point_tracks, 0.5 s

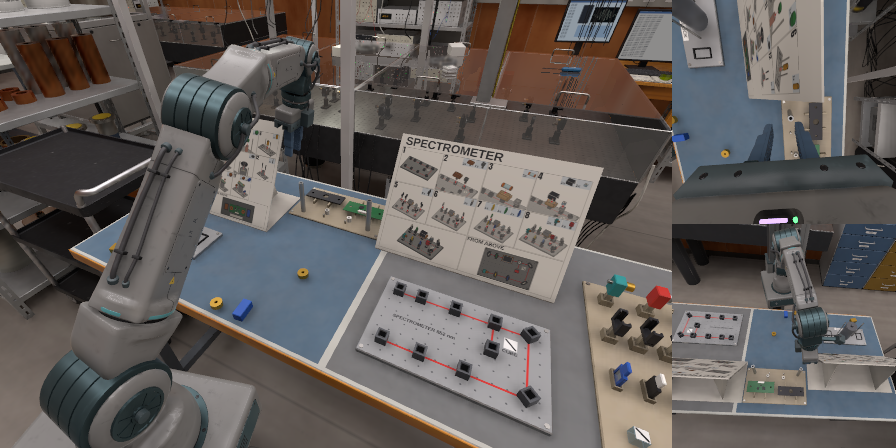R -113 -199 858, -14 73 67, 42 -57 71, 30. Base. Camera 595, -1 -78 -62
0: (294.5, 102.6, 0.778)
1: (286.9, 151.2, 0.840)
2: (296.7, 143.5, 0.876)
base: (0.000, 0.000, 0.000)

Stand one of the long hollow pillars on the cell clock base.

0: (301.5, 132.1, 0.833)
1: (293.8, 175.6, 0.895)
2: (302.5, 167.4, 0.931)
